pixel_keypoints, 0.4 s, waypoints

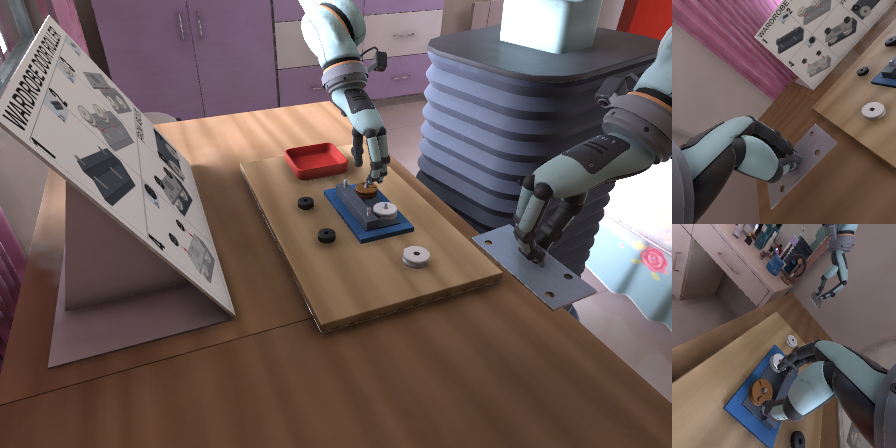R 45 -83 699, 1 83 56, 37 51 -78, 43, tips 12 12 104, 20 67 105, 6 67 105. L 187 21 442, -9 85 52, 93 -11 35, 0, tips 13 -35 103, 20 -44 105, 5 -44 105. Base. Camera 392, 0 -83 -55

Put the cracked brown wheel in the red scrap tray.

R532299503520404505540433500t500500500i500500500m500500500 L767357465724544470707548470t507460468i492526484m498523482 B500500500
